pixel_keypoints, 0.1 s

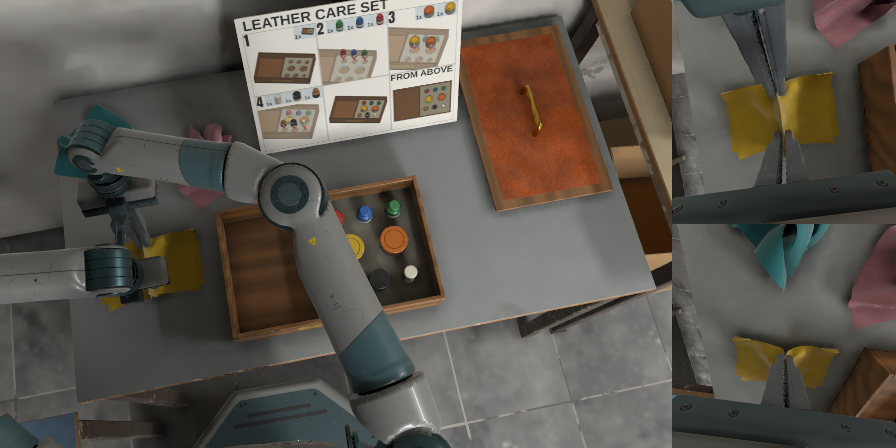R -374 30 1258, 6 60 80, 98 -19 7, 3. L -358 114 1252, -4 16 99, 98 -19 7, 6. Base. Camera 1264, 1 -30 -95

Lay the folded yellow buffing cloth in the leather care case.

R280453464296514467305512467 L289570461313578464302581465 B500500500
